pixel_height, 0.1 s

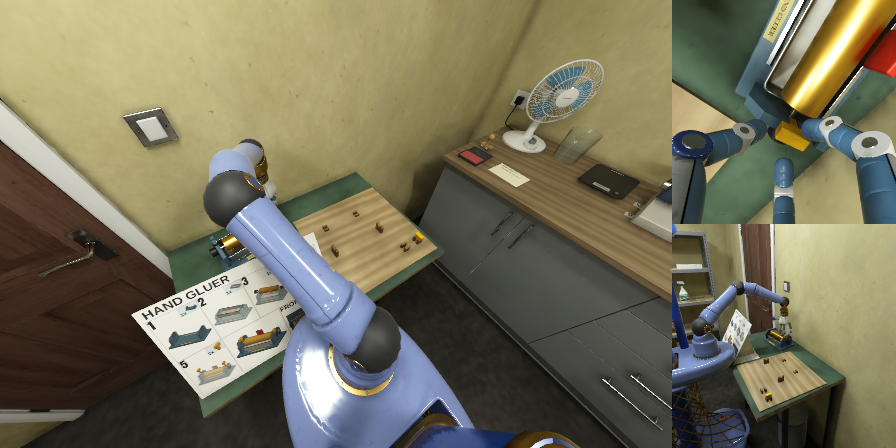R -248 625 575, -2 100 3, -66 -4 75, 35, tips 0 -25 147, 22 13 147, -22 13 147. Base. Camera 748, 0 77 63, 100 0 0

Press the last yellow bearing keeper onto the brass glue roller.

R270206143500500500500t500501500i500500500m500500500 B500500500
